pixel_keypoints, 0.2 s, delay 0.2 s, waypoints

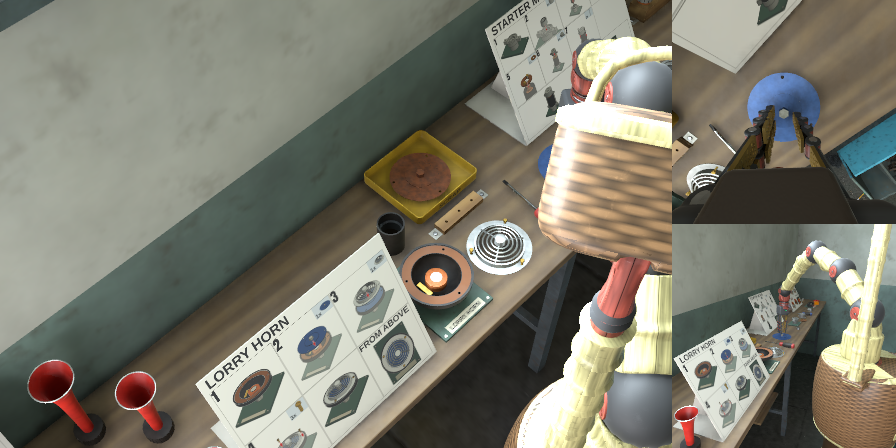R 521 -159 1898, 7 57 82, 100 -9 -3, 28. Base. Camera 1552, -7 -57 -82

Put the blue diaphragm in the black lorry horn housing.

R742337500722393500744390500 B500500500
